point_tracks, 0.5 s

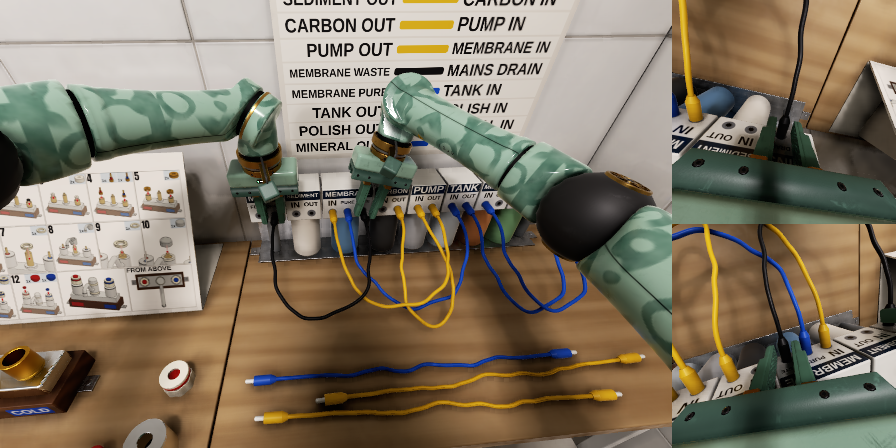R 60 -27 579, -25 78 57, -96 -14 -23, 21. L -122 -15 563, -1 67 74, -100 5 -7, 21. Base. Head -5 39. Camera 491, 0 -78 -63
0: (385.8, 154.5, 0.512)
1: (374.3, 211.1, 0.584)
2: (354.9, 207.9, 0.575)
10: (261.3, 164.6, 0.474)
11: (261.4, 215.9, 0.561)
12: (282.9, 214.8, 0.564)
base: (0.000, 0.000, 0.000)
head: (-0.082, 0.681)

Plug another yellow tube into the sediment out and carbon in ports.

0: (432.8, 133.6, 0.451)
1: (414.8, 199.2, 0.525)
2: (393.1, 193.5, 0.523)
10: (257.8, 146.1, 0.407)
11: (256.2, 207.6, 0.494)
12: (280.5, 204.1, 0.502)
head: (-0.084, 0.684)
